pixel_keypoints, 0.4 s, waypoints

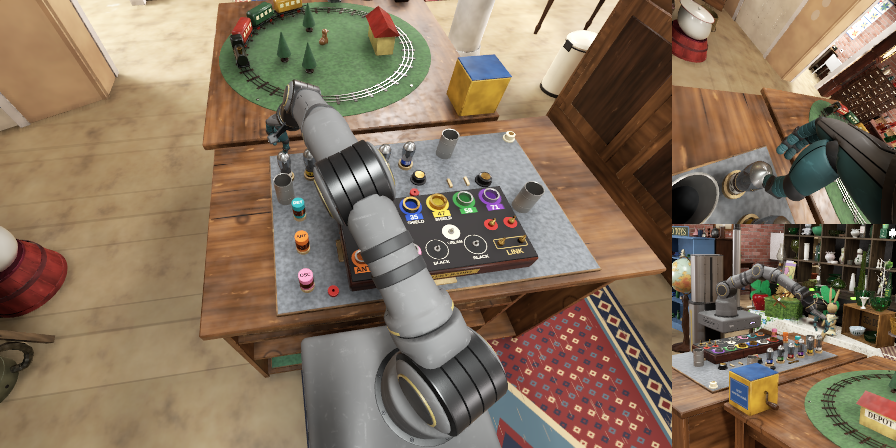R -142 -201 842, 0 56 83, -63 -65 44, 31, tips 13 20 104, 18 62 105, 4 66 105. Base. Head -9 56. Camera 725, 0 -56 -83

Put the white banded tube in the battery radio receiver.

R440342540453408532440387539t500490500i500506500m500503500 B500500500
